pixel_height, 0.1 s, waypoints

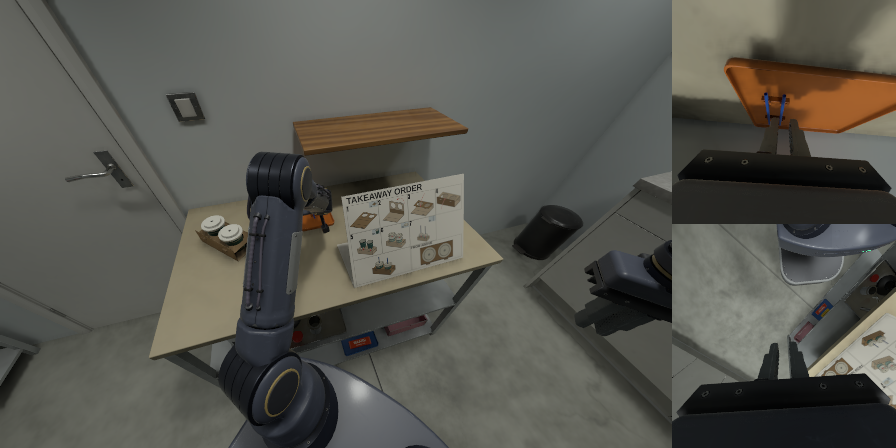R 393 346 136, 0 100 0, -87 0 49, 14. L -93 596 688, -21 71 67, -95 0 -30, 14. Base. Camera 664, 0 70 71, 100 0 0

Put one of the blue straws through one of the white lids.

R594322318 L313207067501501500500 B500500500
